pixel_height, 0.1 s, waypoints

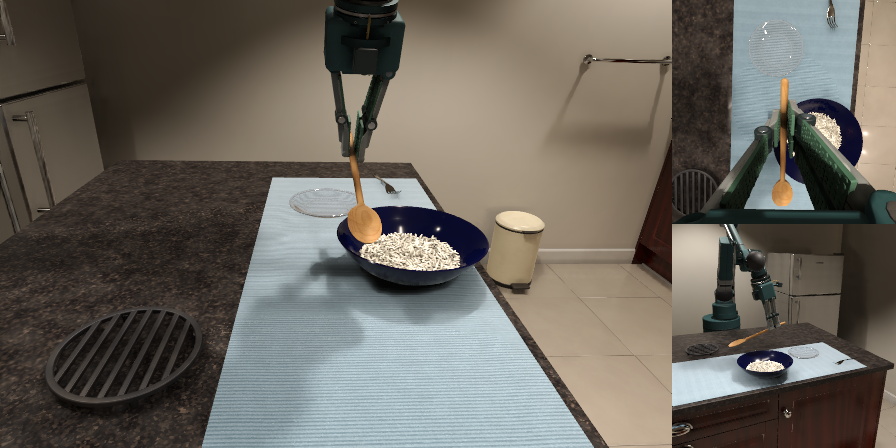R 33 186 756, -4 96 29, 100 1 8, 11. Camera 394, 1 41 91, 100 -2 0

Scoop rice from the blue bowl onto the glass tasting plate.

R367124225511499500489
